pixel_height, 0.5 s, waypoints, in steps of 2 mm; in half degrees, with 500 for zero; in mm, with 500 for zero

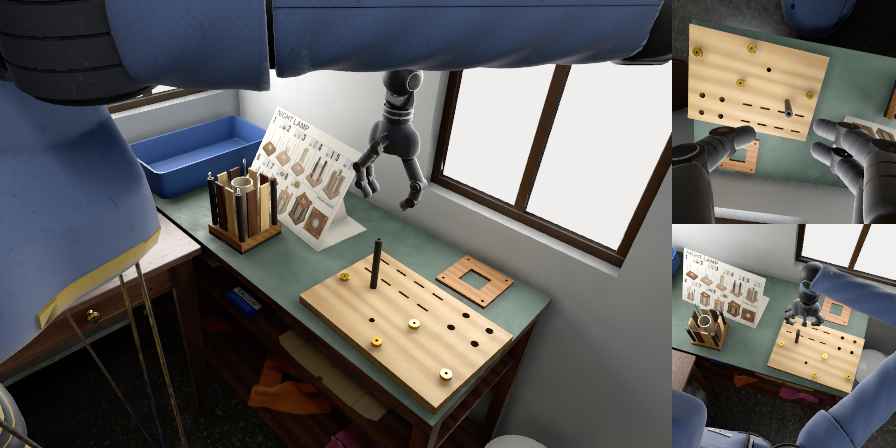R 140 547 926, 0 100 1, -78 0 62, 66, tips 0 -45 173, 15 44 174, -15 44 174. Camera 1611, 3 56 83, 100 -5 0

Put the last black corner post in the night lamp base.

R387194532500500500586t500453504i500546504m500546504
